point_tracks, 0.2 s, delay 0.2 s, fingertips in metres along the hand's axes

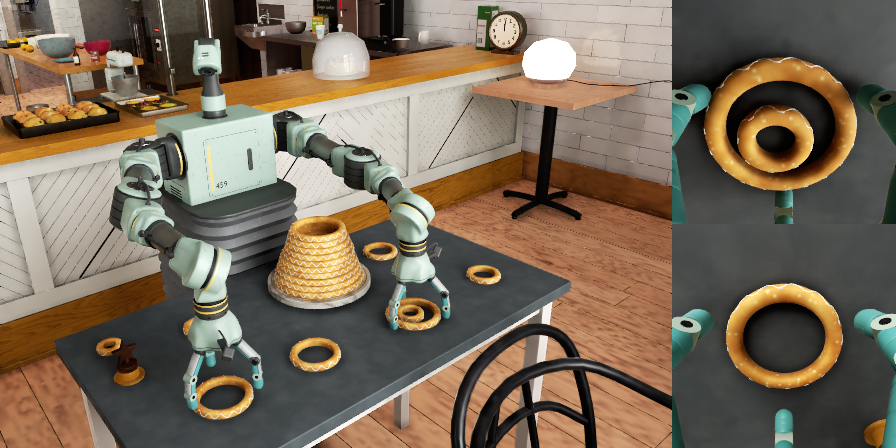R -215 292 1146, 3 92 40, -100 -1 9, 123, tips 0 -70 147, 60 34 147, -61 35 146. L 178 198 1405, 6 92 39, 97 4 -25, 126, tips 0 71 147, 62 -36 147, -61 -35 147. Base. Camera 759, -3 -92 -40
0: (212.8, 324.9, 1.098)
1: (257.7, 380.7, 1.139)
2: (182.3, 378.6, 1.152)
3 thumb: (0.000, -0.070, 0.147)
4 index: (0.060, 0.034, 0.147)
5 middle: (-0.061, 0.035, 0.146)
10: (412.1, 262.5, 1.358)
11: (445.2, 311.9, 1.387)
12: (381.4, 307.1, 1.424)
13 thumb: (0.000, 0.071, 0.147)
14 index: (0.062, -0.036, 0.147)
15 middle: (-0.061, -0.035, 0.147)
base: (0.000, 0.000, 0.000)

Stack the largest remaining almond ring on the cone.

0: (212.8, 324.9, 1.098)
1: (257.7, 380.8, 1.139)
2: (182.0, 378.6, 1.152)
4 index: (0.060, 0.035, 0.147)
5 middle: (-0.061, 0.036, 0.147)
10: (411.9, 263.5, 1.359)
11: (440.7, 312.5, 1.390)
12: (385.4, 308.3, 1.422)
13 thumb: (0.000, 0.069, 0.147)
14 index: (0.060, -0.035, 0.146)
15 middle: (-0.059, -0.034, 0.146)
